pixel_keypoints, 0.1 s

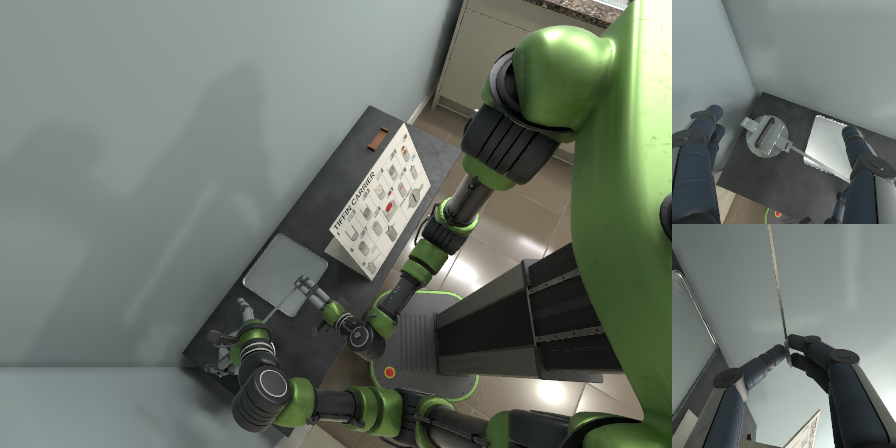R -92 165 965, -74 -65 19, 3 -31 -95, 0, tips 0 -6 145, 12 11 147, -12 12 146. L -234 242 761, -61 11 79, 29 -89 35, 126, tips 0 75 145, 12 -73 147, -12 -74 146. Base. Camera 1937, -4 -38 -92

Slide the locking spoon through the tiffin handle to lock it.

R501629502469584502469583502t500511495i500489495m500489495 L415677500t500500500i500500500m500499500 B500500500
